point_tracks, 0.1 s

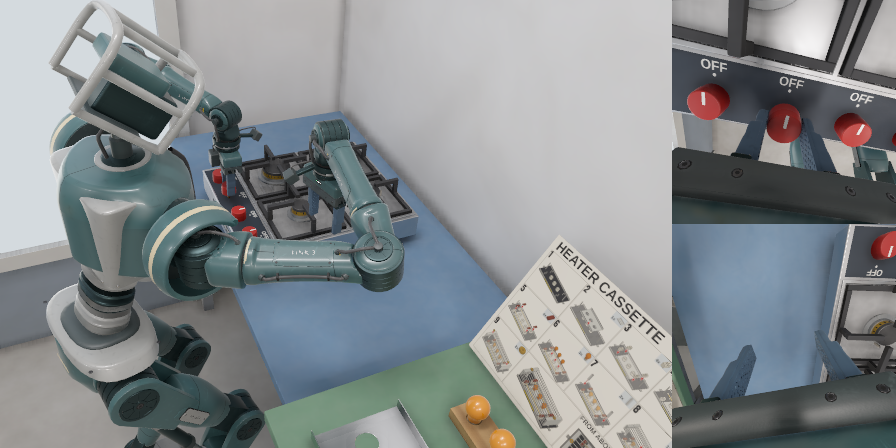R -24 -12 1336, -6 78 62, -63 -52 58, 70. L -284 -100 1612, -8 78 62, 40 59 -70, 37. Base. Camera 1066, 6 -78 -62
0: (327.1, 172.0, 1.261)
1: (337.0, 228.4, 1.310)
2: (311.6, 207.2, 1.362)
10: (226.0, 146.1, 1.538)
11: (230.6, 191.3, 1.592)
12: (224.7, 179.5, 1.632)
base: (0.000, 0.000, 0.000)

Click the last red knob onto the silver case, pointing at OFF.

0: (327.0, 171.9, 1.261)
1: (337.0, 228.3, 1.310)
2: (311.5, 207.2, 1.362)
10: (225.9, 150.0, 1.544)
11: (229.9, 193.7, 1.602)
12: (225.2, 184.1, 1.634)
